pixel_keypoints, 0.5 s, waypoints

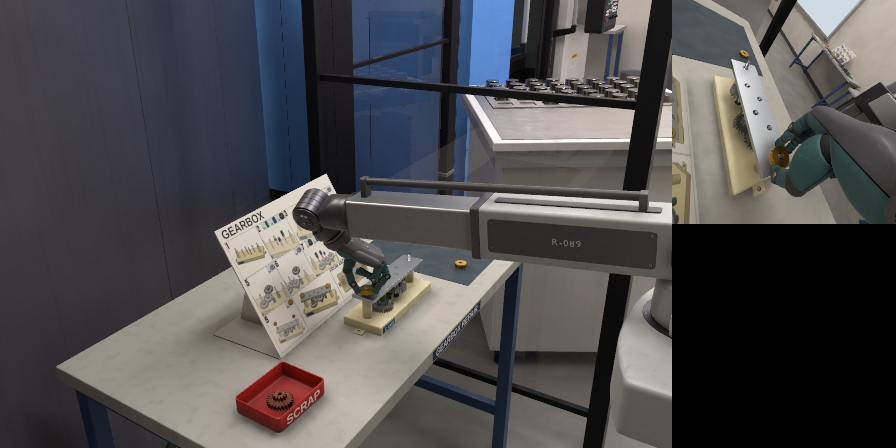R 68 140 1394, 4 92 39, 99 -8 10, 24, tips 14 27 121, 24 67 123, 6 67 122, -8 28 64, -17 31 56. Base. Camera 778, -3 -92 -39

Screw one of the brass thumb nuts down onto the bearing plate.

R528519500519596496540589503t500498500i500502500m500502500r500499500l500500500 B500500500
